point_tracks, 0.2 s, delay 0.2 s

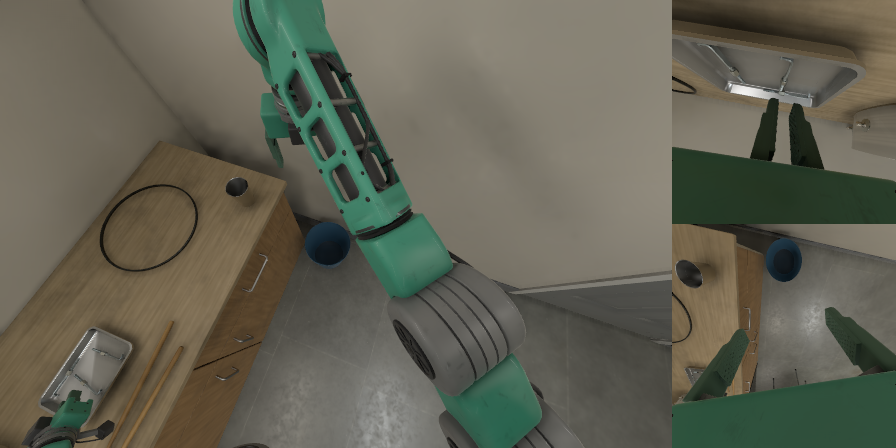R -61 -138 474, 0 36 93, 100 -8 3, 104. L -680 443 575, -64 -11 76, -51 80 -31, 16. Base. Camera 1552, 0 -36 -93
0: (297.4, 110.4, 0.362)
1: (276.8, 159.5, 0.472)
2: (335.5, 155.6, 0.476)
10: (56.1, 434.1, 0.484)
11: (64.1, 403.0, 0.570)
12: (76.3, 388.4, 0.581)
base: (0.000, 0.000, 0.000)

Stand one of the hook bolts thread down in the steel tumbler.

0: (297.4, 110.4, 0.362)
1: (276.9, 159.5, 0.472)
2: (335.5, 155.5, 0.476)
10: (67.7, 427.8, 0.504)
11: (73.7, 398.6, 0.590)
12: (85.3, 384.6, 0.601)
